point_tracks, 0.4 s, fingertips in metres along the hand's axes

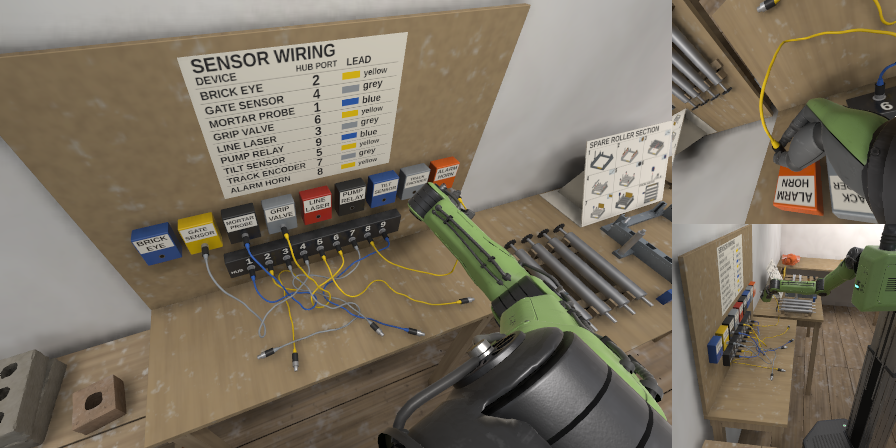R 325 -72 845, 65 -53 55, -11 65 75, 3, tips 16 34 124, 17 59 126, 7 45 63, -10 43 55. Base. Head -34 46. Camera 1625, 0 -70 -72
0: (433.2, 219.4, 0.779)
1: (455.5, 193.5, 0.837)
2: (452.3, 199.5, 0.854)
3 thumb: (0.016, 0.034, 0.124)
4 index: (0.017, 0.059, 0.126)
5 middle: (0.007, 0.045, 0.063)
6 ring: (-0.010, 0.043, 0.055)
base: (0.000, 0.000, 0.000)
head: (-0.599, 0.800)

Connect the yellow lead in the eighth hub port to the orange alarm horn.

0: (430.0, 216.9, 0.792)
1: (451.0, 192.1, 0.853)
2: (448.2, 197.4, 0.868)
3 thumb: (0.017, 0.052, 0.118)
4 index: (0.019, 0.041, 0.119)
